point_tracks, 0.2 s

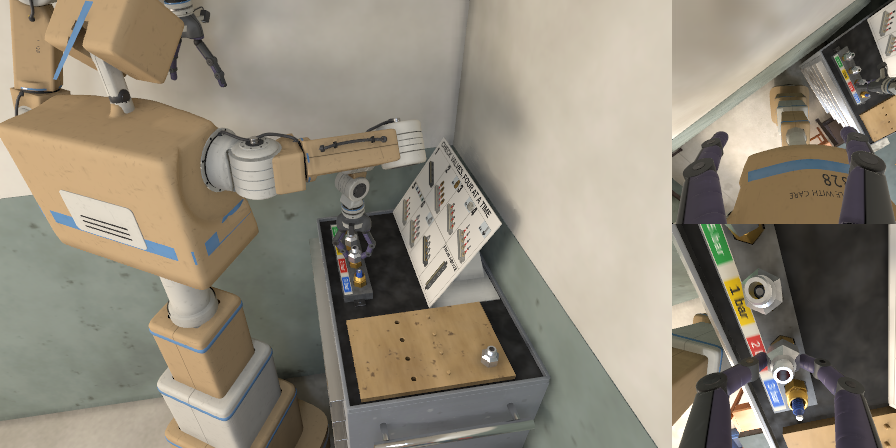R 54 84 1290, 6 78 63, 98 7 -18, 30, tips 0 -24 145, 0 22 146. L -340 -358 1123, 6 78 63, 91 22 -36, 126, tips 0 75 146, 0 -74 147. Base. Camera 941, -6 -78 -63
0: (352.6, 219.6, 1.215)
1: (345.3, 252.3, 1.294)
2: (363.0, 253.7, 1.285)
3: (0.000, -0.024, 0.145)
4: (0.000, 0.022, 0.146)
10: (183.2, 25.6, 1.048)
11: (220.5, 80.2, 1.097)
12: (172.8, 73.7, 1.149)
13: (0.000, 0.075, 0.146)
14: (0.000, -0.074, 0.147)
base: (0.000, 0.000, 0.000)

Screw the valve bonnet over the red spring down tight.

0: (352.5, 219.9, 1.215)
1: (348.1, 252.3, 1.294)
2: (360.0, 254.1, 1.286)
3: (0.000, 0.003, 0.133)
4: (0.000, -0.015, 0.125)
10: (183.0, 25.6, 1.048)
11: (220.4, 80.1, 1.097)
12: (172.7, 73.8, 1.149)
